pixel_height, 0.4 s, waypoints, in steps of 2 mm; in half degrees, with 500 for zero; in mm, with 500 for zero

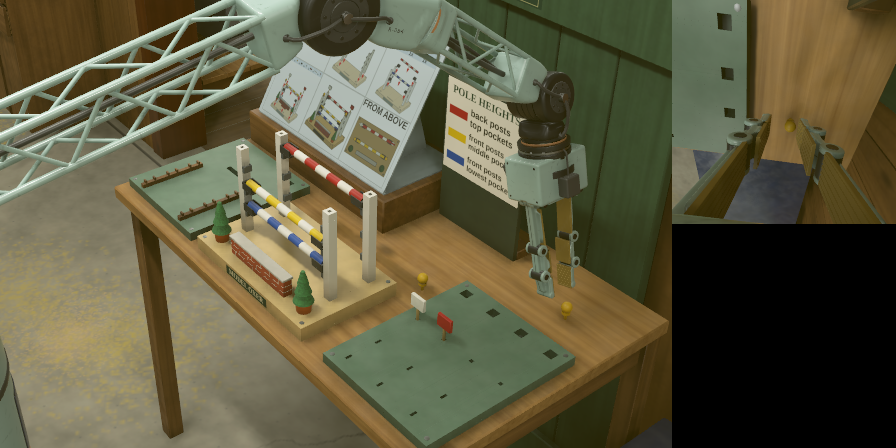R 388 1074 1403, 15 96 -23, 81 2 59, 40. Camera 1938, 0 56 83, 100 1 0

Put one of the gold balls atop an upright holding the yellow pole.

R561278430495499494500
